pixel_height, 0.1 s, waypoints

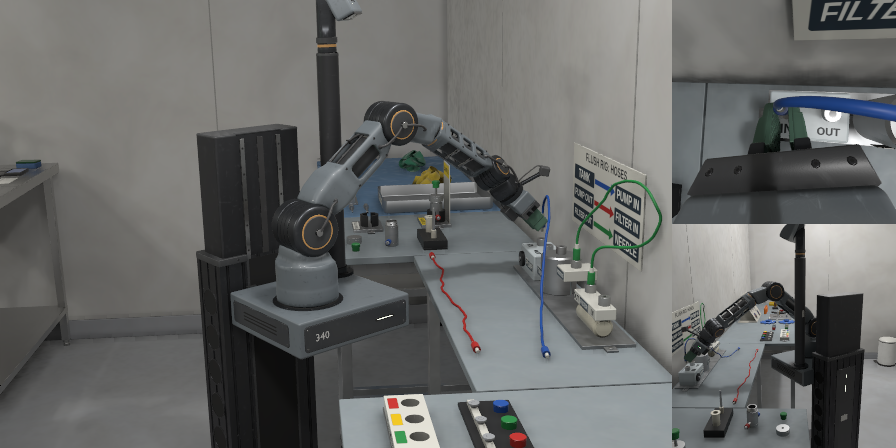R 499 528 2136, 67 73 15, 23 -1 -97, 14. Base. Camera 665, -1 23 97, 100 4 0

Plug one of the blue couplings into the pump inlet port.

R536226125499500500486 B500500500
